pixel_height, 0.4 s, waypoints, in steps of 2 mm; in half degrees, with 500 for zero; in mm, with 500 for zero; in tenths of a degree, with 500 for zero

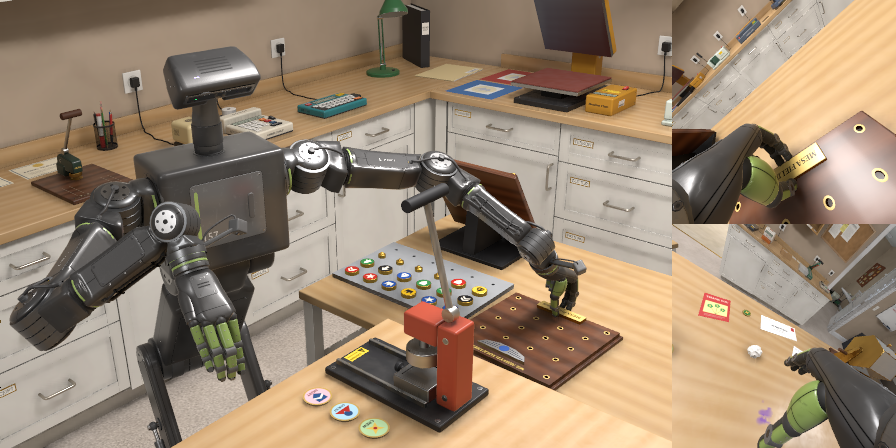R -211 708 1116, 0 100 0, 52 0 -85, 96, tips 15 -12 123, 21 106 124, 4 106 125, -13 107 122, -28 104 102. L 505 986 1700, 0 100 -1, -73 -1 -69, 24, tips 14 -26 124, 23 -65 125, 6 -65 125, -10 -43 56, -22 -42 51. Base. Camera 1822, -2 40 92, 100 4 0

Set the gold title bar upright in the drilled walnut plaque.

R220351557t500500500 L561307419500500500505t500503500i500497500m500497500r500500500l500500500 B500500500
